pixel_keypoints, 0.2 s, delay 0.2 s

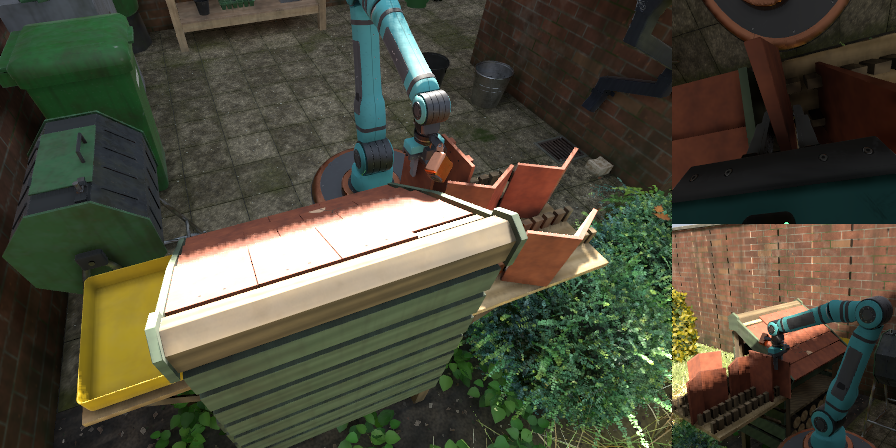R 259 -168 1211, 0 66 75, 94 -26 23, 26. Base. Camera 1630, 0 -66 -75

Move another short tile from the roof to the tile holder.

R587370496576419498586415496
